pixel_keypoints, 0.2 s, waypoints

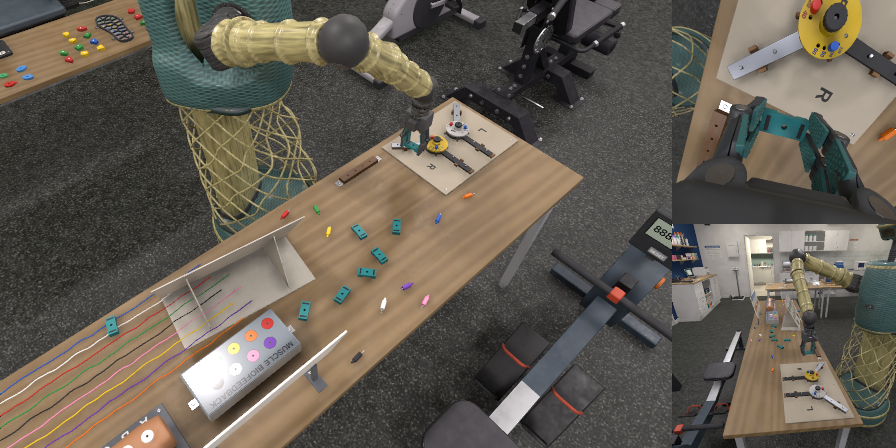R 273 -281 1634, -1 61 79, 78 50 -37, 55. Base. Camera 1232, 0 -61 -79

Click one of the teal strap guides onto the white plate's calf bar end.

R589325520576360517592371521 B500500500
